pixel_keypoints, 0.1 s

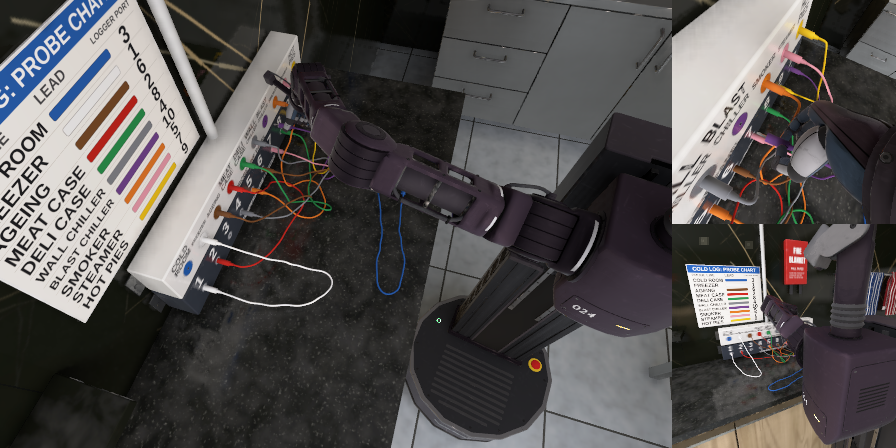R -119 -232 999, -46 66 60, 28 -53 80, 1, tips 14 29 90, 15 47 92, 6 38 52, -9 36 47, -19 35 43. Base. Camera 903, -3 -50 -87

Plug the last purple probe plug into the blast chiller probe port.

R471295500449359503452356497t502510495i502491495m500500500r500500500l501499500
